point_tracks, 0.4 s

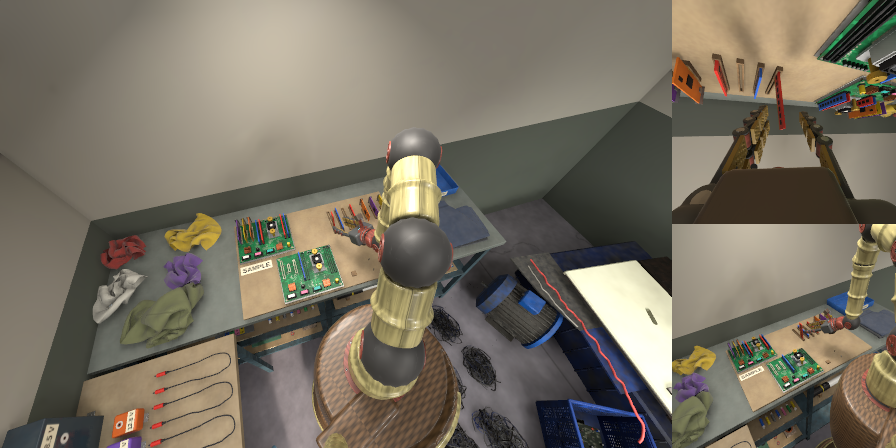R 25 7 1113, -52 -22 83, -78 51 -36, 51. Base. Camera 1045, 0 -59 -81
0: (356.4, 231.0, 1.014)
1: (346.5, 220.4, 1.126)
2: (334.3, 228.6, 1.100)
base: (0.000, 0.000, 0.000)

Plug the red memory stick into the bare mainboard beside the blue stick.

0: (350.4, 238.5, 1.010)
1: (346.4, 223.0, 1.117)
2: (332.0, 228.5, 1.101)
